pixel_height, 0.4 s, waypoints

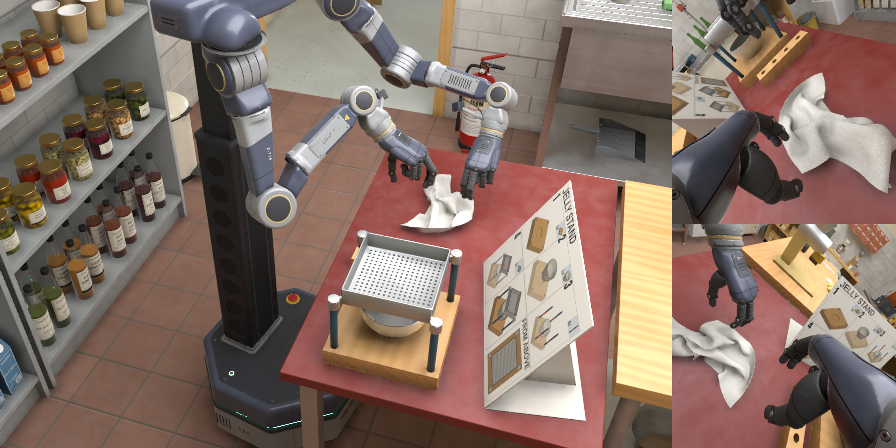R 171 1037 1407, 6 100 -2, 96 -6 -28, 62, tips 15 9 125, 23 85 126, 7 85 125, -10 40 66, -21 39 59. L 344 1142 1515, 0 100 0, 44 0 90, 56, tips 15 -12 124, 23 -82 125, 6 -82 125, -10 -40 66, -22 -39 60. Base. Camera 1205, 0 64 77, 100 0 0

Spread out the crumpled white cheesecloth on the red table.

R410207065502502507500t500500500i500499500m500500500r500501499l500500499 L471186064500500500501t500501500i500500500m500500500r499500500l500500500 B500500500
